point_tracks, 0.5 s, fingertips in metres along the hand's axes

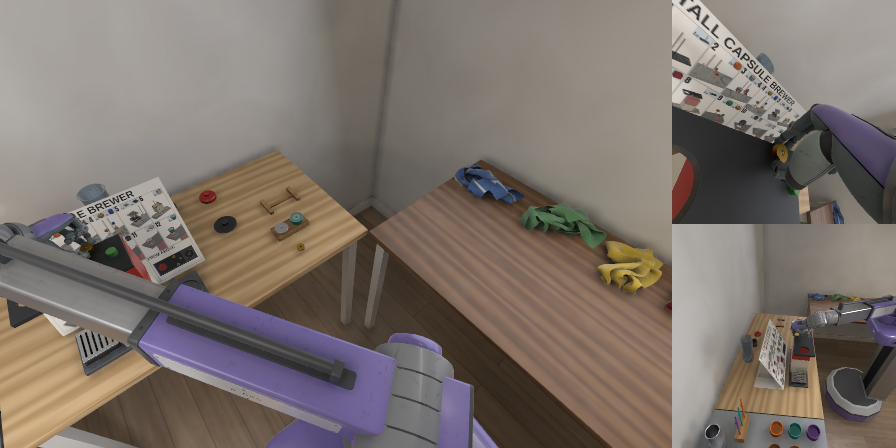R -575 55 737, 31 50 81, -22 -78 58, 20, tips 12 30 121, 24 65 123, 7 66 123, -8 28 65, -17 31 57. Base. Camera 894, 0 -66 -75
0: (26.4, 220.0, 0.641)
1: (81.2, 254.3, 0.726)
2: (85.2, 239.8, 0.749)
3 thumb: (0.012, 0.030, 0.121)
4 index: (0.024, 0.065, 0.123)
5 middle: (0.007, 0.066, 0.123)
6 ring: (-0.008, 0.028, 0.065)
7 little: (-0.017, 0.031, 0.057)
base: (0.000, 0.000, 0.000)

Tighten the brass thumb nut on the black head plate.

0: (27.7, 225.9, 0.632)
1: (86.0, 254.8, 0.726)
2: (81.2, 240.5, 0.749)
3 thumb: (0.012, 0.026, 0.121)
4 index: (0.024, 0.068, 0.123)
5 middle: (0.007, 0.070, 0.123)
6 ring: (-0.008, 0.028, 0.064)
7 little: (-0.016, 0.031, 0.057)
